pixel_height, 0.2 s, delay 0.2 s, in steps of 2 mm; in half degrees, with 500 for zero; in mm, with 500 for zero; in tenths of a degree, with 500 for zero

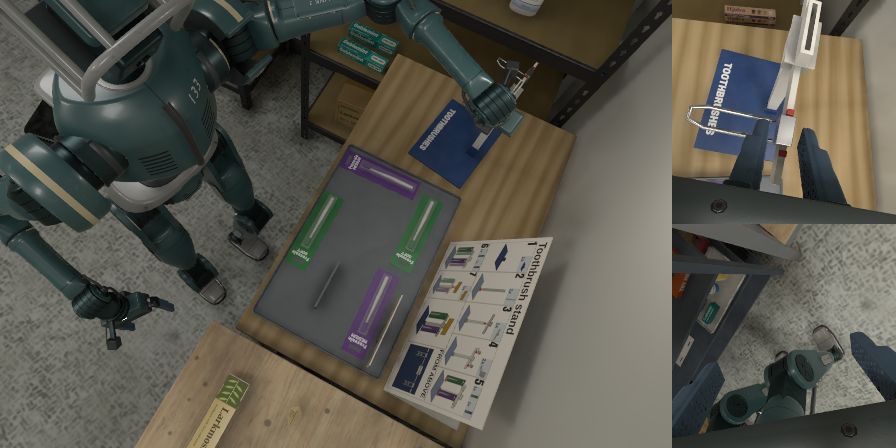R -402 1247 187, 33 94 -1, -88 30 -38, 110. L 419 867 585, 38 82 42, 78 -5 -62, 26. Base. Camera 2002, 6 94 35, 100 -7 0

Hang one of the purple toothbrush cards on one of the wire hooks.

R149316378 L494115585494501502500
